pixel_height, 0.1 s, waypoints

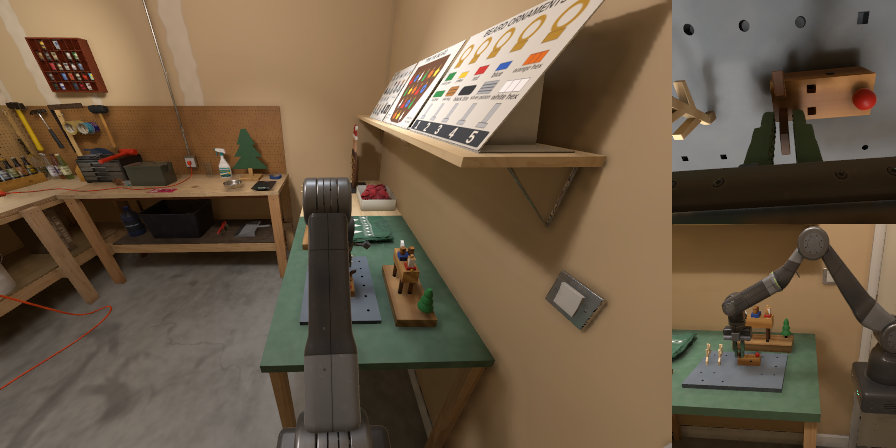R 32 624 733, 0 100 0, 5 0 -100, 16. Base. Camera 693, 0 47 88, 100 0 0

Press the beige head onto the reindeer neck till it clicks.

R343270079500500499500 B500500500
